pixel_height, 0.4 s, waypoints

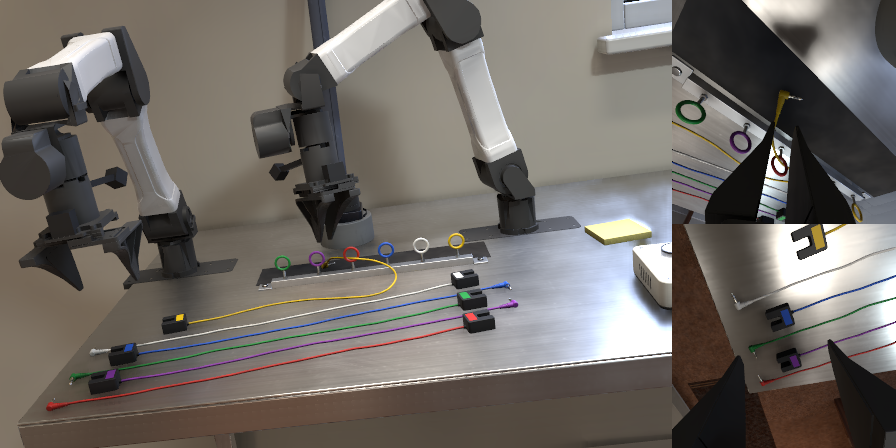R -351 300 945, 4 100 -1, 100 -4 -1, 75. L -74 359 1193, 6 98 -18, 87 3 49, 18. Camera 419, -4 28 96, 99 15 0

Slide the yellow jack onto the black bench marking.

R106276118 L333200118532509514520
